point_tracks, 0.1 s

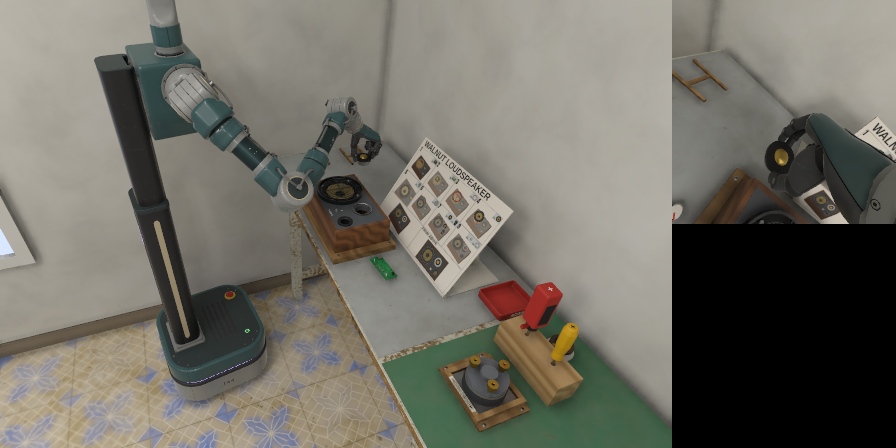R 94 -231 1485, -4 78 62, 86 -29 42, 47, tips 15 15 124, 24 78 125, 6 78 125, -10 42 56, -22 41 51. Base. Camera 898, 3 -79 -62
0: (365.4, 122.1, 1.411)
1: (354.3, 157.1, 1.471)
2: (370.8, 152.6, 1.499)
3: (0.015, 0.015, 0.124)
4: (0.024, 0.078, 0.125)
5: (0.006, 0.078, 0.125)
6: (-0.010, 0.042, 0.056)
7: (-0.022, 0.041, 0.051)
base: (0.000, 0.000, 0.000)

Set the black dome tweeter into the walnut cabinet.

0: (365.6, 129.8, 1.366)
1: (355.9, 165.1, 1.429)
2: (369.2, 161.4, 1.452)
3: (0.016, 0.032, 0.121)
4: (0.023, 0.069, 0.124)
5: (0.006, 0.069, 0.123)
6: (-0.011, 0.042, 0.056)
7: (-0.021, 0.041, 0.052)
